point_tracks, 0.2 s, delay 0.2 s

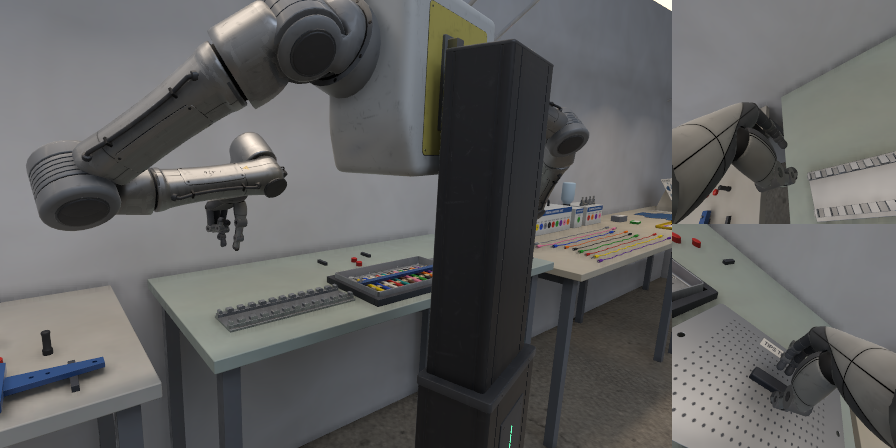R 539 85 1511, -1 98 18, -58 -15 80, 34, tips 14 25 134, 25 75 135, 7 76 135, -11 44 72. L -249 43 965, -1 98 18, 78 13 -62, 20, tips 15 -26 134, 17 -76 136, 7 -47 80, -11 -43 71. Base. Camera 1261, 2 -98 -18
0: (484.1, 213.8, 1.489)
1: (488.0, 247.5, 1.489)
2: (475.3, 244.6, 1.532)
3: (0.014, 0.025, 0.134)
4: (0.025, 0.075, 0.135)
5: (0.007, 0.076, 0.135)
6: (-0.011, 0.044, 0.072)
10: (227.1, 190.4, 0.943)
11: (234.2, 242.6, 0.953)
12: (223.8, 240.0, 0.978)
13: (0.015, -0.026, 0.134)
14: (0.017, -0.076, 0.136)
15: (0.007, -0.047, 0.080)
16: (-0.011, -0.043, 0.071)
base: (0.000, 0.000, 0.000)

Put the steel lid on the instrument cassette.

0: (483.1, 220.8, 1.494)
1: (487.1, 254.4, 1.494)
2: (474.4, 251.3, 1.538)
3: (0.014, 0.025, 0.135)
10: (227.2, 190.3, 0.943)
11: (234.2, 242.6, 0.953)
12: (223.9, 240.0, 0.978)
13: (0.014, -0.025, 0.134)
14: (0.017, -0.076, 0.135)
16: (-0.011, -0.043, 0.070)
